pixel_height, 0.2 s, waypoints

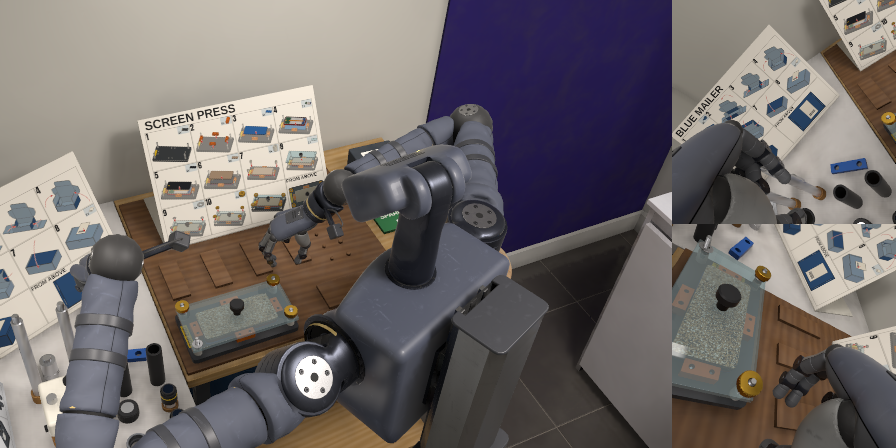R -19 1221 1182, -1 100 2, -100 -1 -10, 38, tips 15 21 124, 23 73 125, 6 73 125, -10 40 66, -22 39 60. L -286 990 845, 1 100 0, 54 0 -84, 14, tips 15 -27 124, 15 -67 125, 6 -43 74, -10 -40 66, -21 -39 60. Base. Camera 1311, 5 68 73, 100 -7 0

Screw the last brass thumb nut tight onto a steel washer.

R300245087502508503501t500500500i500501500r500500500l500500500 L115299321500500500500t500500500i500500500m500500499l501500500 B500500500
